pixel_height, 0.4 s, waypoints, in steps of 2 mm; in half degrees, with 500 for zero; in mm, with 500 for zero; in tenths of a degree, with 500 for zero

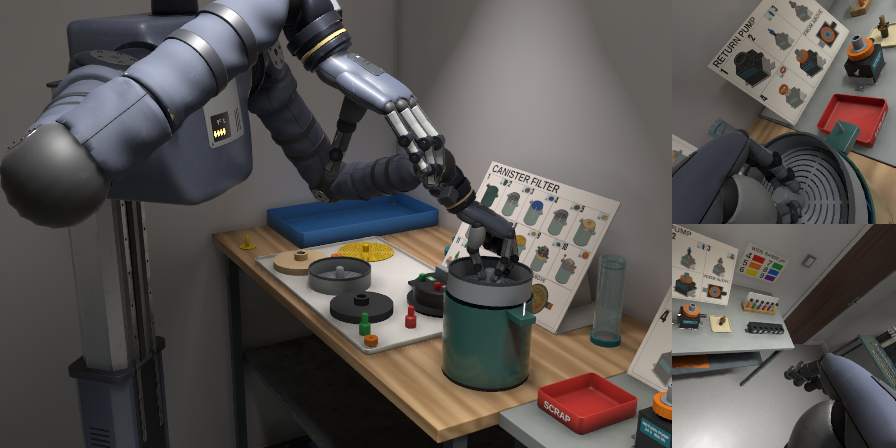R 48 217 864, 0 100 0, 95 0 -31, 96, tips 15 -12 123, 21 106 124, 4 106 125, -13 107 122, -28 104 102. L 273 529 1342, 0 100 0, -100 0 8, 9, tips 15 -33 124, 24 -52 125, 6 -61 126, -10 -43 56, -22 -41 51. Base. Camera 1578, 0 31 95, 100 1 0

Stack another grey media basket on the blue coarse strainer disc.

R380170681 L489289508500500500491t501488496i499503499m500510495r500500499l501501501 B500500500
